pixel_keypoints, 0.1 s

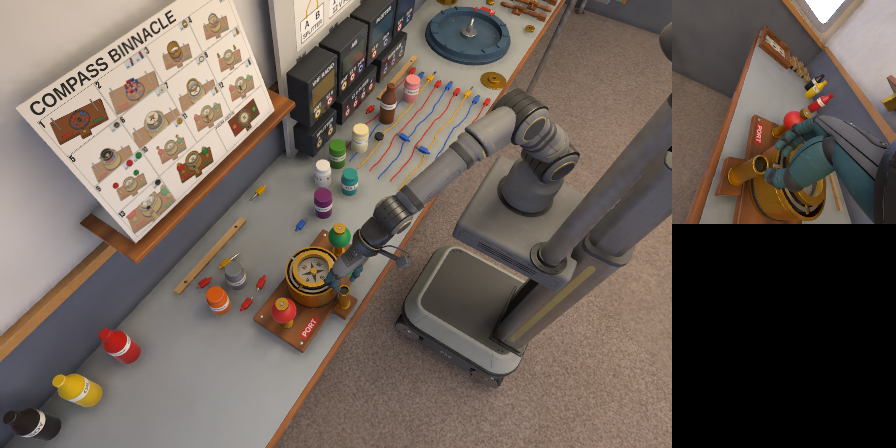R 20 132 1017, -3 54 84, -89 37 -27, 27, tips 13 19 104, 20 59 105, 6 59 105. Base. Camera 1069, 1 -53 -85

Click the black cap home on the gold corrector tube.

R514512486521547487502559487t500500500i500500500m500500500
